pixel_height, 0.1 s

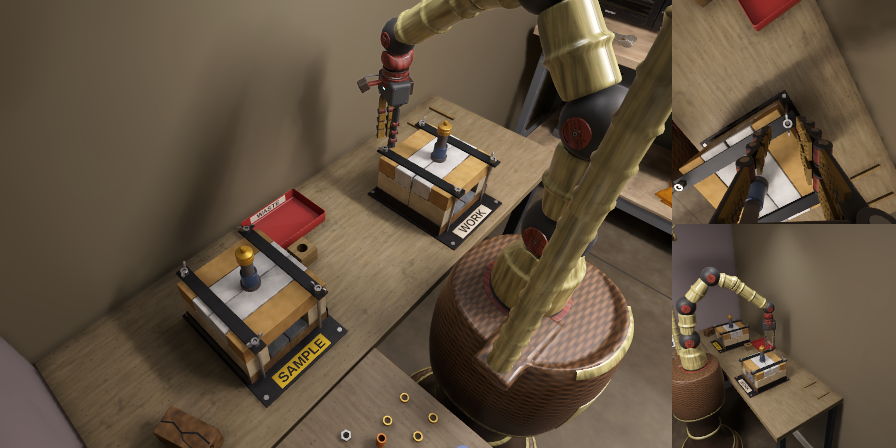R 144 768 1018, 0 100 0, -29 0 96, 36. Base. Camera 981, 0 74 67, 100 0 0

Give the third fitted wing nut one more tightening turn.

R397137224500468500500 B500500500
